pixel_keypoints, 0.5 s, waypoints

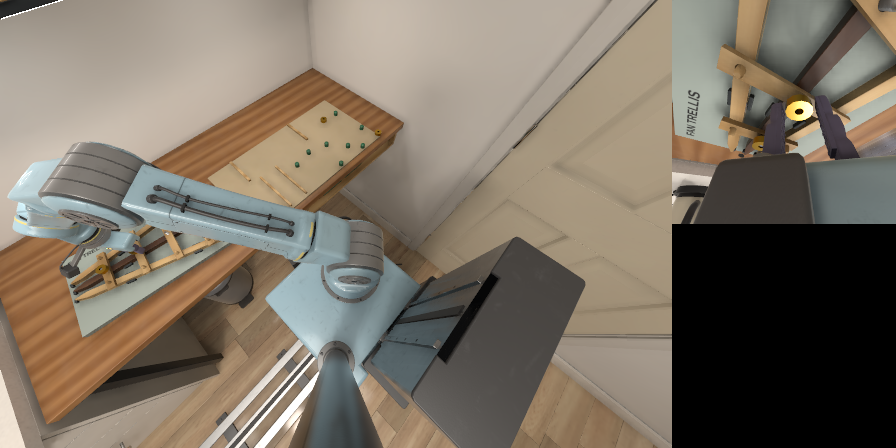R -599 71 643, 0 44 90, 99 10 -4, 31. Base. Camera 1546, 0 -44 -90

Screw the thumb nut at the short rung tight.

R250518488286552475298534505 B500500500
